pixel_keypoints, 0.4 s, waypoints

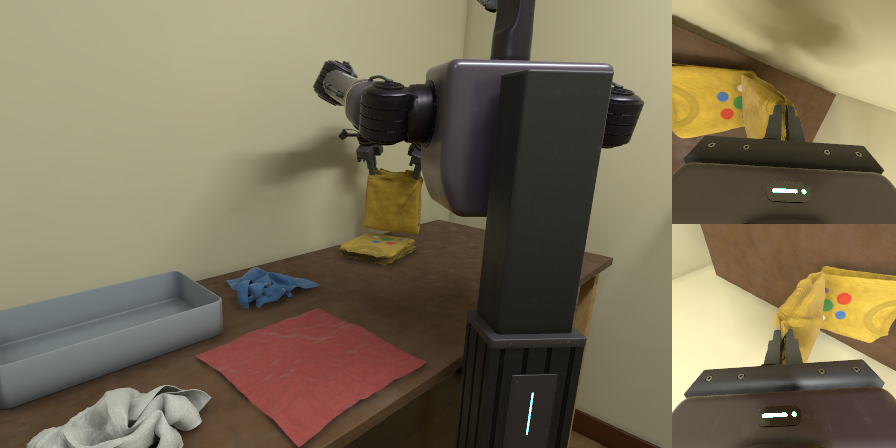R 272 -167 1481, -7 65 76, -44 66 -61, 5. L 131 -190 1558, 19 73 66, 43 -67 61, 6. Base. Camera 1271, 2 -97 -25

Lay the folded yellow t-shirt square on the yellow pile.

R582385507575423506574426510 L527377508534415511530423507 B500500500
